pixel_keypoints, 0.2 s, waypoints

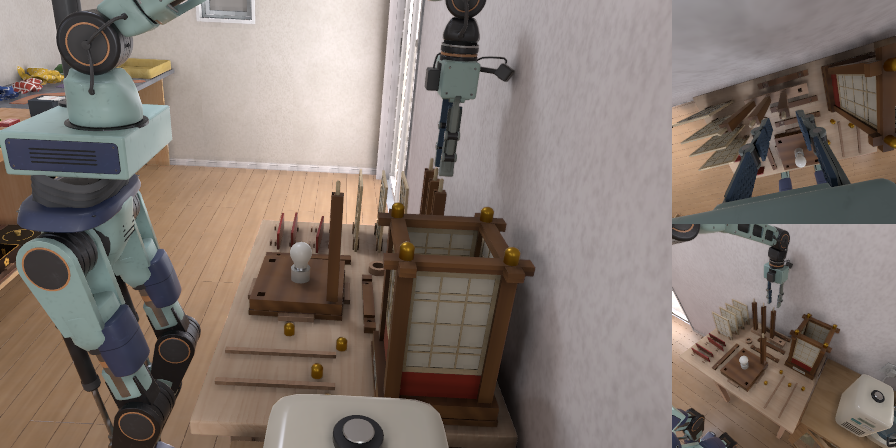R 203 -119 993, -4 91 41, -3 41 -91, 44. Base. Camera 601, 4 -91 -41

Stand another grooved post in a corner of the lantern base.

R613335515602421514608437515 B500501500
